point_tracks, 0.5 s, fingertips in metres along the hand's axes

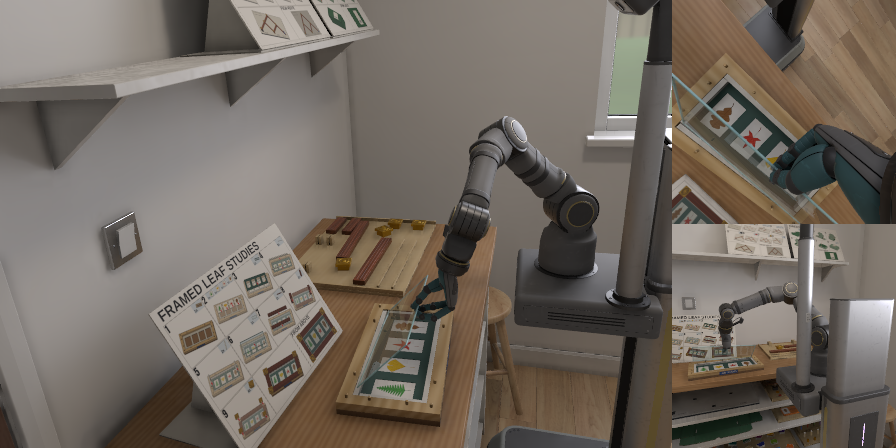R 167 171 1113, -77 48 43, 55 83 5, 0, tips 12 33 104, 16 42 105, 3 44 104. Base. Camera 702, -7 -93 -36
0: (468.0, 281.2, 1.061)
1: (414.2, 302.9, 1.112)
2: (419.5, 311.0, 1.113)
3 thumb: (0.012, 0.033, 0.104)
4 index: (0.016, 0.042, 0.105)
5 middle: (0.003, 0.044, 0.104)
base: (0.000, 0.000, 0.000)

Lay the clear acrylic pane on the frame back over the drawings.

0: (467.1, 280.9, 1.059)
1: (413.1, 302.0, 1.111)
2: (418.5, 309.8, 1.113)
3 thumb: (0.014, 0.049, 0.098)
4 index: (0.017, 0.033, 0.101)
5 middle: (0.003, 0.040, 0.103)
